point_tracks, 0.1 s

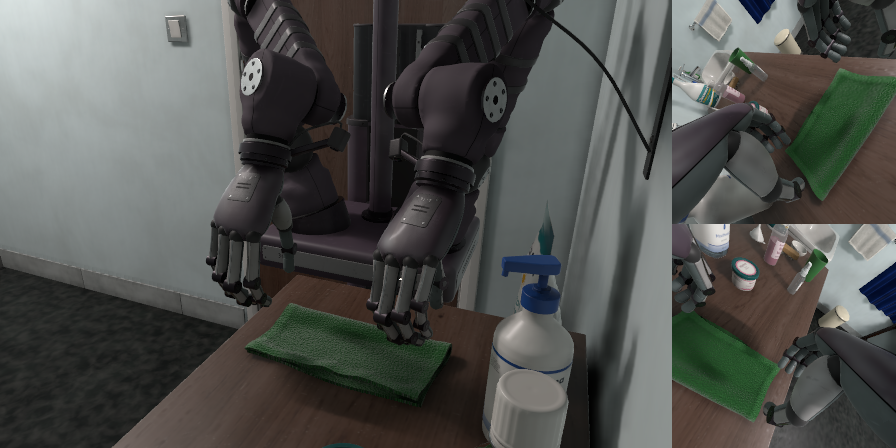R -80 73 663, 13 84 53, -42 53 -74, 54, tips 15 7 139, 21 76 140, 4 76 141, -13 77 136, -27 80 120. L 96 105 590, 18 90 40, 71 -40 58, 54, tips 15 -8 139, 21 -77 141, 4 -77 140, -13 -77 136, -27 -80 120. Camera 1226, -1 -93 -38
0: (255.2, 199.8, 0.600)
1: (288.1, 262.2, 0.691)
2: (259.2, 296.6, 0.636)
3: (0.015, 0.007, 0.139)
4: (0.021, 0.076, 0.140)
5: (0.004, 0.076, 0.141)
6: (-0.013, 0.077, 0.136)
7: (-0.027, 0.080, 0.120)
10: (403.7, 220.0, 0.542)
11: (435.9, 297.3, 0.611)
12: (397.1, 329.3, 0.568)
13: (0.015, -0.008, 0.139)
14: (0.021, -0.077, 0.141)
15: (0.004, -0.077, 0.140)
16: (-0.013, -0.077, 0.136)
17: (-0.027, -0.080, 0.120)

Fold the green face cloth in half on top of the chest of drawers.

0: (274.8, 177.1, 0.633)
1: (304.4, 238.9, 0.724)
2: (278.2, 270.2, 0.670)
5: (0.004, 0.077, 0.141)
6: (-0.013, 0.078, 0.135)
10: (416.5, 196.5, 0.576)
11: (445.8, 271.9, 0.645)
12: (409.7, 300.6, 0.602)
13: (0.015, -0.007, 0.139)
16: (-0.012, -0.076, 0.136)
